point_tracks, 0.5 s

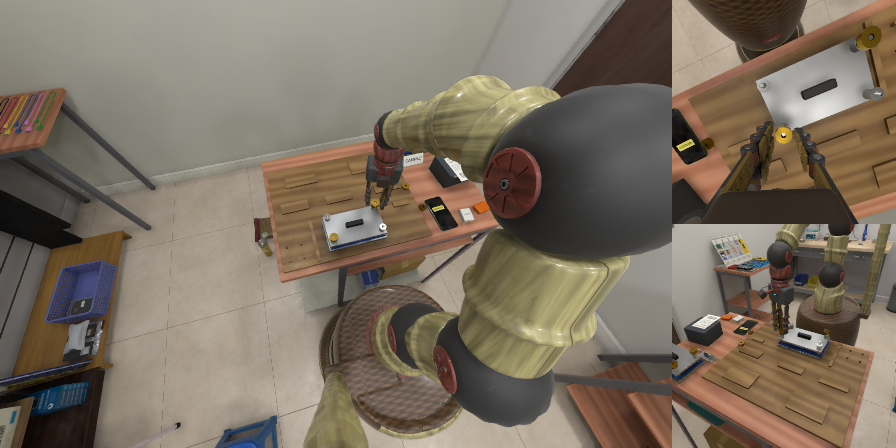R 129 -77 779, 0 48 88, -100 -8 4, 33. Camera 755, 0 -47 -88
0: (380.8, 175.3, 0.673)
1: (382.9, 199.9, 0.778)
2: (366.4, 198.7, 0.780)

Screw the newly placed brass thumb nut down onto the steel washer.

0: (380.8, 175.3, 0.673)
1: (380.4, 199.7, 0.778)
2: (368.9, 198.9, 0.780)
